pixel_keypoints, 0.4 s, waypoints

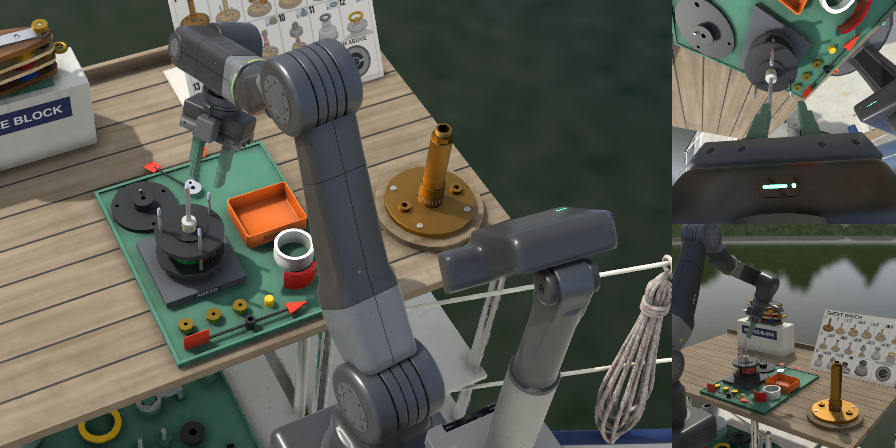R -209 -81 1821, -24 84 49, 88 40 -27, 38. Base. Camera 1580, 6 -65 -76

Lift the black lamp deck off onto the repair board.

R369343508339427507365451505 B500500500
